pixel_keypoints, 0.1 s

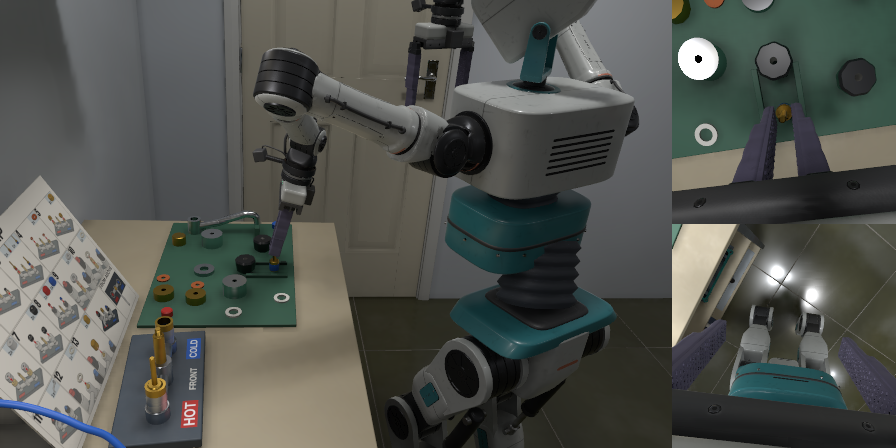R 224 -279 1312, -6 89 45, 86 -18 48, 128. L -132 51 1268, -29 86 41, -7 -45 89, 18. Base. Camera 685, 6 -89 -45

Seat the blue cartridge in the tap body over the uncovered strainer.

R605233500 L453462500439530494439537507
